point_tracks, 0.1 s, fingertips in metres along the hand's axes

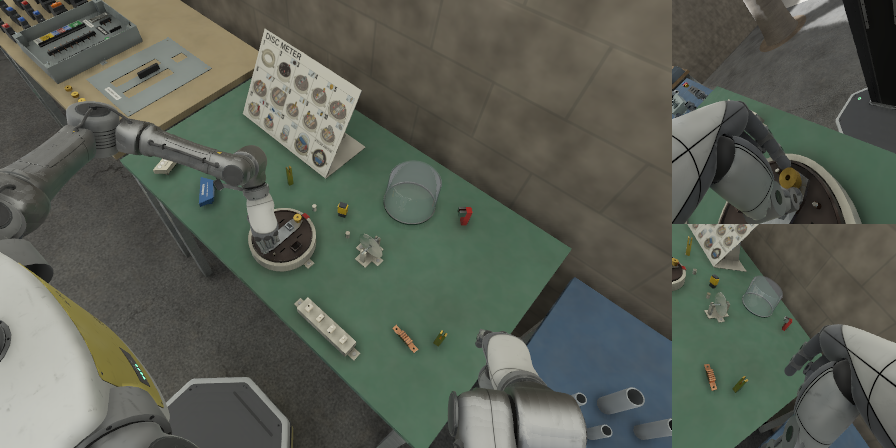R 247 251 710, -1 54 84, 23 -82 52, 54, tips 11 2 134, 16 99 135, 7 47 80, -11 43 71. L -196 51 1121, -2 53 85, -33 -80 50, 12, tips 15 -31 134, 17 -70 135, 7 -47 74, -11 -44 65. Base. Camera 1044, 1 -54 -84
0: (503.3, 349.5, 0.608)
1: (477.5, 391.3, 0.690)
2: (479.5, 347.8, 0.729)
3 thumb: (0.011, 0.002, 0.134)
4 index: (0.016, 0.099, 0.135)
5 middle: (0.007, 0.047, 0.080)
6 ring: (-0.011, 0.043, 0.071)
10: (256.6, 218.0, 1.019)
11: (261.5, 237.1, 1.129)
12: (264.3, 246.8, 1.113)
13 thumb: (0.015, -0.031, 0.134)
14 index: (0.017, -0.070, 0.135)
15 middle: (0.007, -0.047, 0.074)
16 ring: (-0.011, -0.044, 0.065)
base: (0.000, 0.000, 0.000)

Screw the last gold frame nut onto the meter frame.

0: (503.4, 349.4, 0.608)
1: (477.7, 391.3, 0.690)
2: (479.6, 347.7, 0.729)
6 ring: (-0.011, 0.043, 0.070)
10: (256.1, 218.2, 1.020)
11: (259.0, 238.8, 1.127)
12: (266.8, 245.6, 1.116)
13 thumb: (0.016, -0.031, 0.133)
14 index: (0.017, -0.069, 0.135)
16 ring: (-0.011, -0.044, 0.066)
